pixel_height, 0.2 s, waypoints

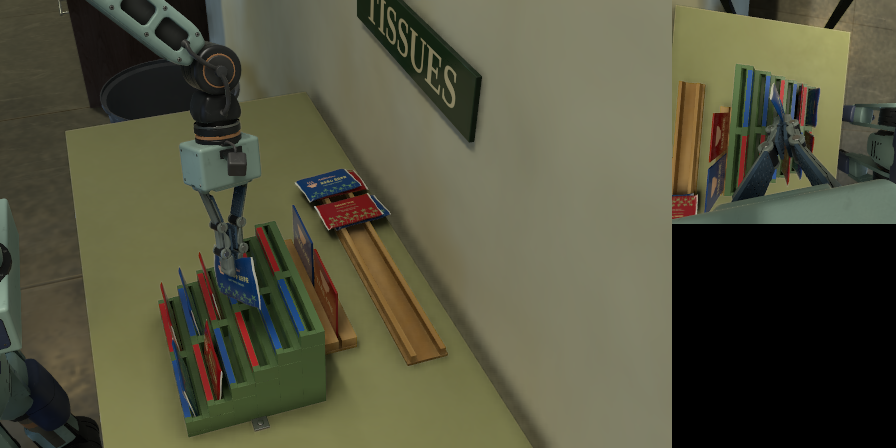R -156 746 878, 5 95 -30, -77 -15 -62, 1. Base. Camera 971, 0 61 79, 100 1 0

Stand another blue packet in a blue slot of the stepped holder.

R226284207511530492499 B500500500
